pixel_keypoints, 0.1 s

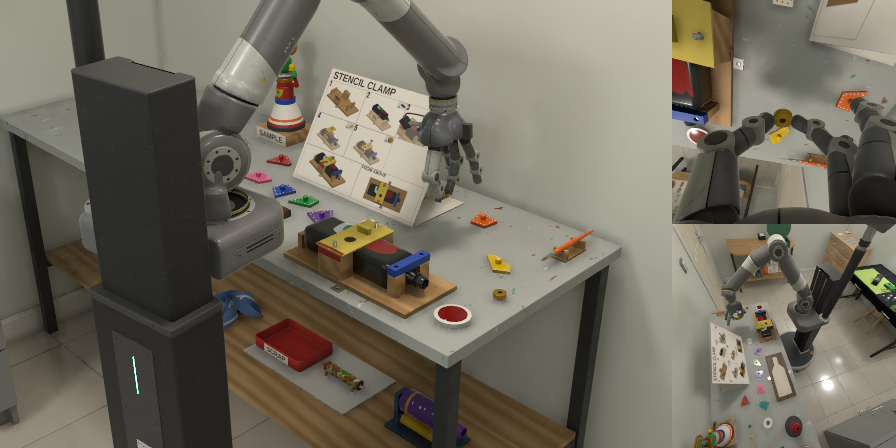R 236 -79 1956, 7 91 40, 57 -36 73, 21, tips 0 -25 176, 30 95 176, 0 19 178, -30 95 176. Base. Camera 950, -1 -89 -45

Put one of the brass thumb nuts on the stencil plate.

R596364497593446499601441492t500507498i500500500m500488496
